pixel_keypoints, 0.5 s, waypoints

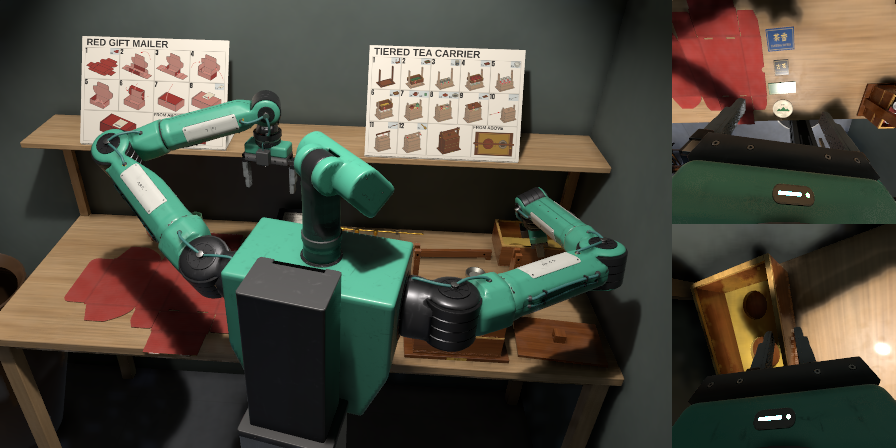R 616 74 1739, 35 63 69, -9 76 -65, 30. L -168 -101 1484, -1 84 55, 96 16 -23, 110. Base. Camera 1868, 1 -84 -55

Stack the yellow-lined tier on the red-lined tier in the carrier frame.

R693496524698536512701550507 L432377500458446500411435500 B500500500
